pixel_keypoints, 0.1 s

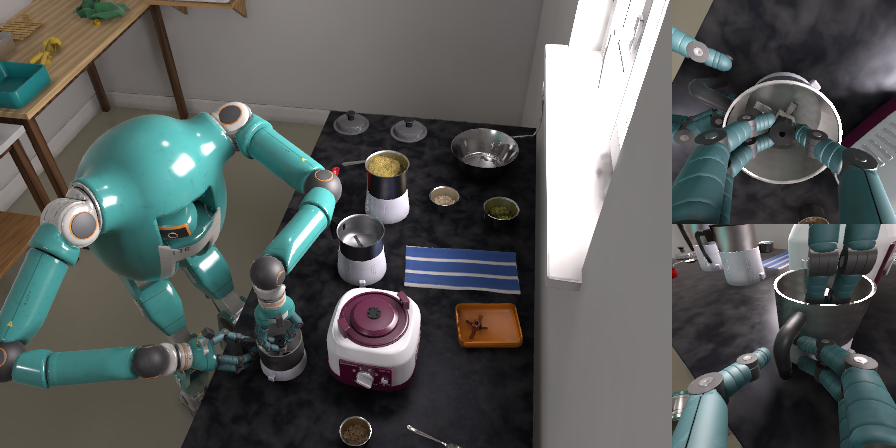R -212 294 1449, 83 -2 56, 45 60 -66, 27, tips 0 -22 146, 12 21 147, -12 21 147. L -130 271 1416, 5 72 69, 92 -30 25, 18, tips 0 18 145, 12 -17 146, -12 -17 146. Base. Camera 1244, -6 -73 -69

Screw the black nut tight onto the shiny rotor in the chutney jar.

R363692500408673498414691501t500500500i500500500m500500500 L438624500448672496439673504t500484493i500514494m500513495 B500500500
